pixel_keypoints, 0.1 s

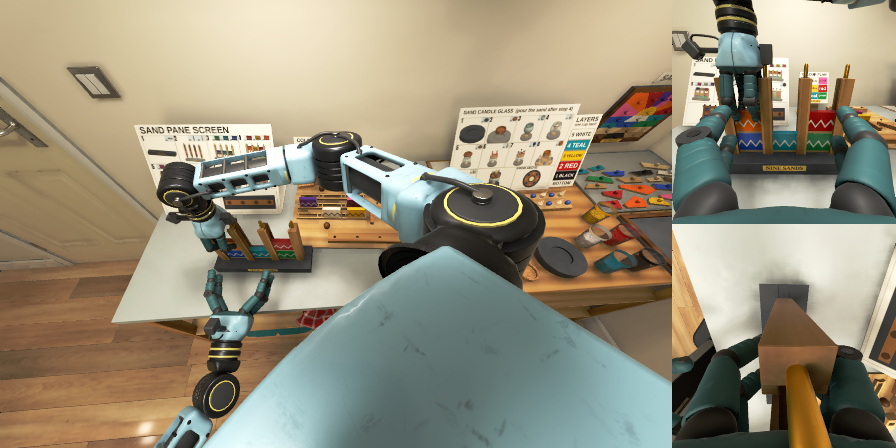R -297 47 613, -1 54 84, -2 -84 54, 12, tips 19 -12 131, 19 16 131, -19 14 131, -19 -13 131. L -224 128 532, 1 -87 49, 100 1 0, 110, tips 19 63 131, 19 -63 131, -19 -63 131, -19 63 131. Base. Head -49 55. Camera 660, 0 -57 -82

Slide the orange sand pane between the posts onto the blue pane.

R370486501389535494394514507t500493500i500506500m500506499r500494500 L393662500431579500380578500i500500500m500500499r500500500 B500500500
